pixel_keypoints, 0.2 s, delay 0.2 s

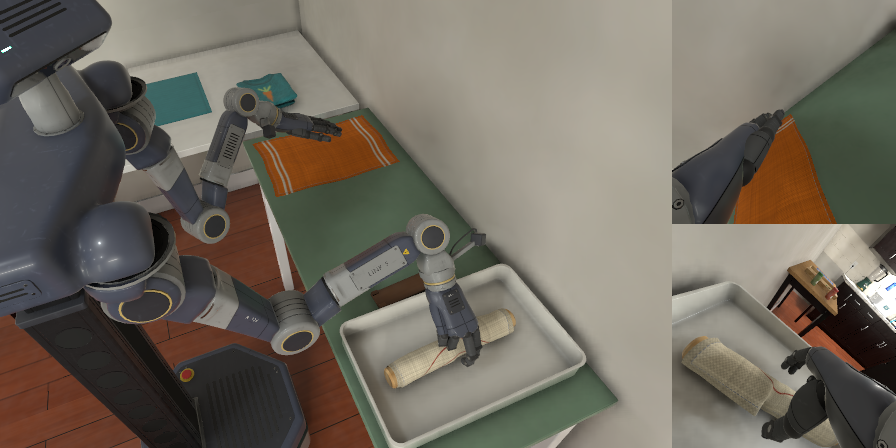R 237 228 905, 5 69 72, 41 65 -64, 80, tips 15 -1 125, 24 94 125, 6 94 125, -10 40 66, -21 39 60. L -79 -197 1238, 19 64 75, -90 41 -13, 29, tips 55 -104 74, 27 -143 97, 5 -153 102, -17 -145 97, -40 -123 85. Base. Camera 1681, -6 -69 -72

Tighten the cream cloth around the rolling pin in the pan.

R624630522603650517629706523t500500500i500500500m500500500r500500500l500500500 L459338500461398500479385501t500500500i500500500m500500499r500500500l500500500 B500500500
